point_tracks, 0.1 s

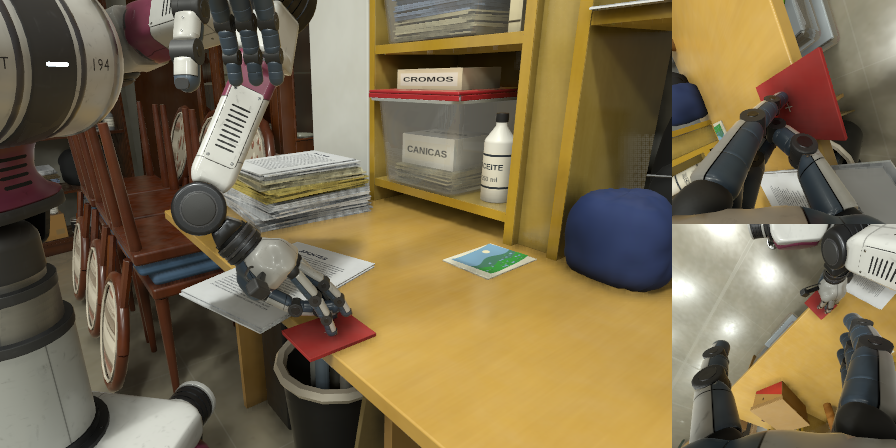R -100 -141 413, 2 95 32, 19 -32 93, 126, tips 0 -75 145, 23 74 147, 0 74 147, -23 74 147. L -20 137 661, 70 68 22, -72 66 21, 0, tips 0 -25 136, 23 -4 154, 0 -32 156, -23 -5 154. Camera 362, -2 -95 -32
0: (211.6, -83.3, 0.375)
1: (186.8, 68.9, 0.345)
2: (254.1, 69.3, 0.481)
3: (0.000, -0.075, 0.145)
4: (0.023, 0.074, 0.147)
5: (0.000, 0.074, 0.147)
6: (-0.023, 0.074, 0.147)
10: (261.0, 262.4, 0.634)
11: (316.3, 320.7, 0.663)
12: (326.0, 312.3, 0.659)
13: (0.000, -0.025, 0.136)
14: (0.023, -0.004, 0.154)
15: (0.000, -0.032, 0.156)
16: (-0.023, -0.005, 0.154)

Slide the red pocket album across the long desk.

0: (210.9, -84.3, 0.375)
1: (186.2, 68.0, 0.345)
2: (253.7, 68.5, 0.481)
10: (261.6, 248.3, 0.627)
11: (316.8, 308.2, 0.657)
12: (326.7, 299.6, 0.652)
13: (0.000, -0.032, 0.130)
14: (0.023, 0.003, 0.151)
15: (0.000, -0.018, 0.154)
16: (-0.023, 0.005, 0.151)
